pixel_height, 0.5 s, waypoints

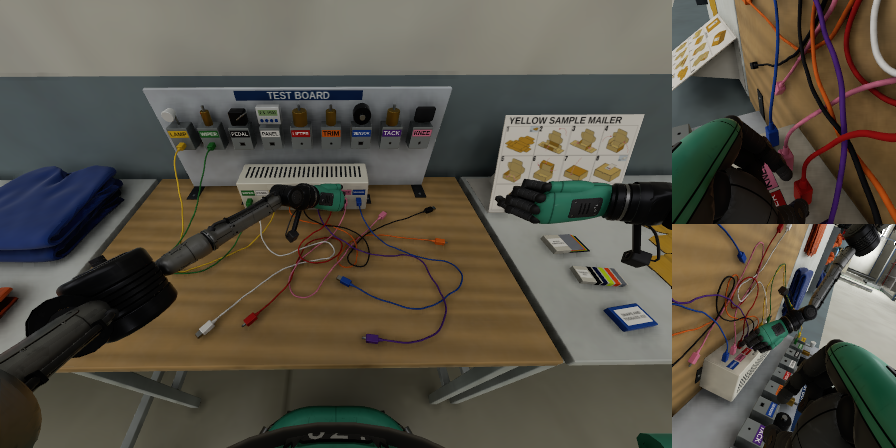R 360 325 383, -29 37 88, -94 7 -34, 12, tips 15 28 124, 15 66 125, 7 44 74, -10 40 66, -22 39 60. L -13 499 569, 0 59 80, -99 -10 8, 12, tips 19 -28 124, 16 -64 126, 7 -45 65, -10 -42 57, -22 -41 51. Base. Head 0 43. Camera 566, 0 73 69, 100 0 0

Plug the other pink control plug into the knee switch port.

R508196241500500500499t500500500i501499500m500500500r500500500l500500500 L330206097500499500501t497501500i500499500m499502508r500502509l501502509 B500500500
